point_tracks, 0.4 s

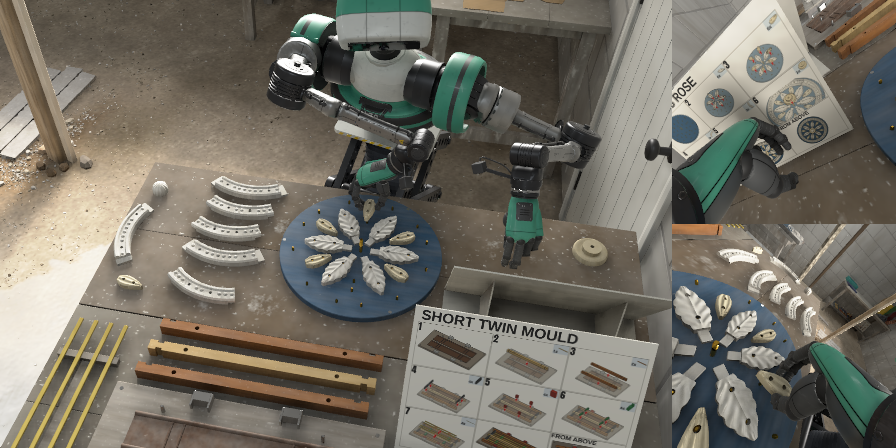R 81 -47 1748, -2 68 73, -98 -15 11, 23, tips 15 27 124, 23 65 126, 6 65 125, -10 43 56, -22 42 51. L 377 64 1578, -1 68 74, 9 -73 67, 34, tips 15 -22 125, 24 -71 126, 6 -71 126, -10 -40 66, -22 -39 59. Base. Camera 1309, 1 -68 -73
0: (370.8, 167.0, 1.660)
1: (377.0, 204.8, 1.745)
2: (359.3, 202.1, 1.750)
3: (0.015, 0.027, 0.124)
4: (0.023, 0.065, 0.126)
5: (0.006, 0.065, 0.125)
6: (-0.010, 0.043, 0.056)
7: (-0.022, 0.042, 0.051)
10: (517.9, 214.7, 1.490)
11: (506.1, 242.9, 1.596)
12: (507.9, 261.7, 1.560)
13: (0.015, -0.022, 0.125)
14: (0.024, -0.071, 0.126)
15: (0.006, -0.071, 0.126)
16: (-0.010, -0.040, 0.066)
17: (-0.022, -0.039, 0.059)
base: (0.000, 0.000, 0.000)

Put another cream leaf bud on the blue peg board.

0: (370.9, 167.8, 1.660)
1: (374.3, 205.1, 1.747)
2: (362.5, 203.4, 1.750)
3: (0.015, 0.040, 0.121)
4: (0.022, 0.058, 0.124)
5: (0.006, 0.059, 0.123)
6: (-0.010, 0.043, 0.055)
7: (-0.021, 0.042, 0.051)
10: (517.8, 214.8, 1.490)
11: (506.0, 242.9, 1.596)
12: (507.8, 261.7, 1.560)
17: (-0.021, -0.039, 0.059)
